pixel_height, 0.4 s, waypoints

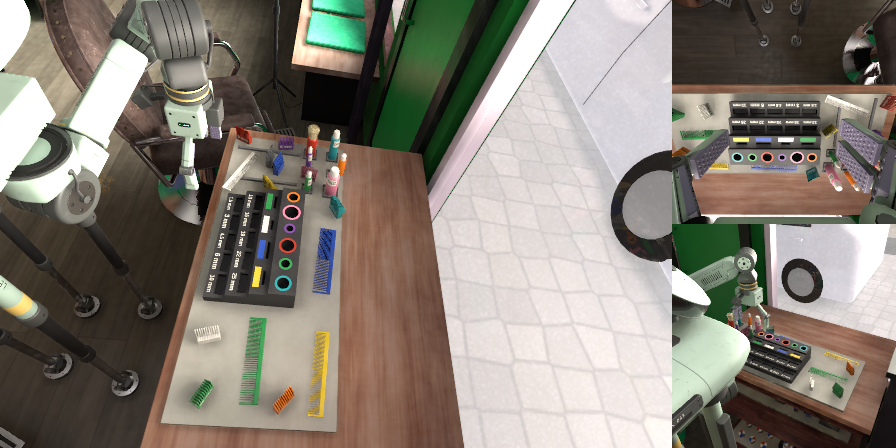R -167 533 488, 0 100 0, 3 0 100, 120. Base. Camera 798, 13 81 57, 99 -16 0

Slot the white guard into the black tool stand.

R200189243500493500471 B500500500
